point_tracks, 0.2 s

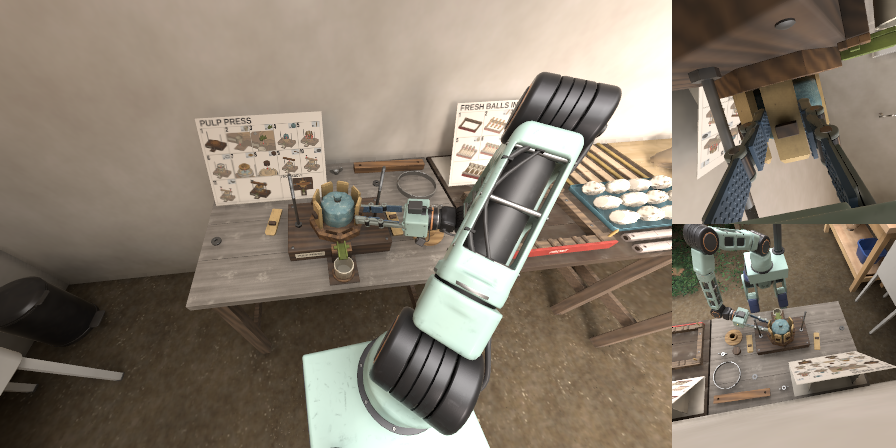R 85 -30 732, -94 -8 34, -28 75 -60, 35. Base. Camera 668, 0 -63 -78
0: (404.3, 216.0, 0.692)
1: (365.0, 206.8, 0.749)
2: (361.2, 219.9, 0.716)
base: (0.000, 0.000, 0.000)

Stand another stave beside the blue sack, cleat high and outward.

0: (404.1, 216.4, 0.693)
1: (365.4, 205.5, 0.755)
2: (360.6, 222.3, 0.713)
